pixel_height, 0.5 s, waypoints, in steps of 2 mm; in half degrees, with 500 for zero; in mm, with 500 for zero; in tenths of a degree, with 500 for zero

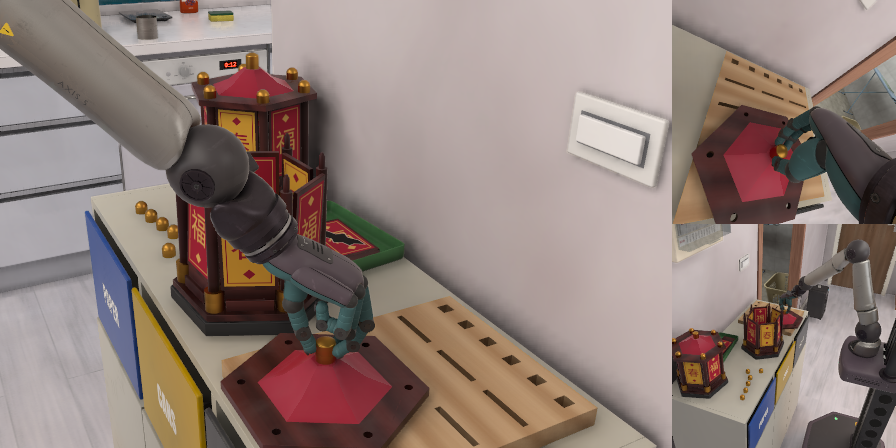R -3 459 693, 0 100 0, 100 0 7, 14, tips 15 30 124, 23 60 125, 7 60 125, -10 40 61, -21 39 55. Base. Camera 1450, 1 42 91, 100 -2 0

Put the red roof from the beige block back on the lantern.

R325269537500499500486t501522492i498490496m499489495r500500497l500502496 B500500500
